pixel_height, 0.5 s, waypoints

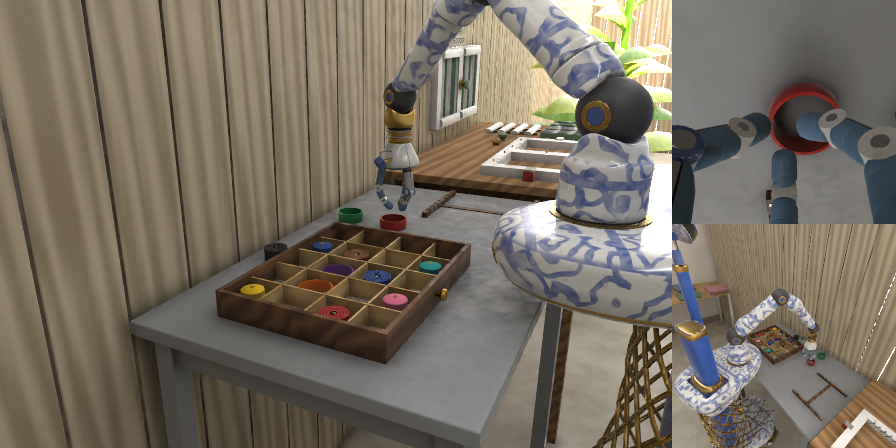R 142 390 1299, 0 100 -1, -45 1 89, 21, tips 0 -18 146, 16 9 147, -16 9 147. Base. Camera 458, -1 32 95, 100 2 0

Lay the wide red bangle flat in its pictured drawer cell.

R397207055501500500501t500501500i500500500m500500500 B500500500
